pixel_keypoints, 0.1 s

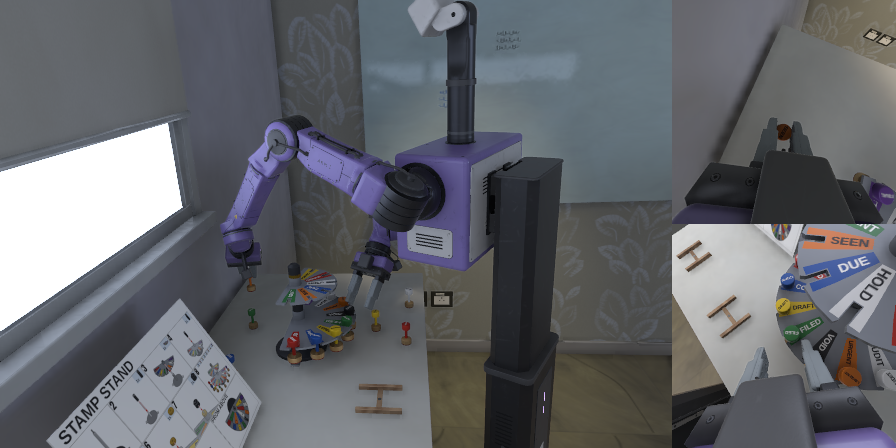R 61 197 1285, -34 91 -23, -78 -14 61, 49. L -258 144 1494, 1 59 80, 100 -7 4, 20. Base. Camera 730, -7 -95 -31

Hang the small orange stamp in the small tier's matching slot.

R545542518555609523531608499 L416515478435550474428550480 B500500500
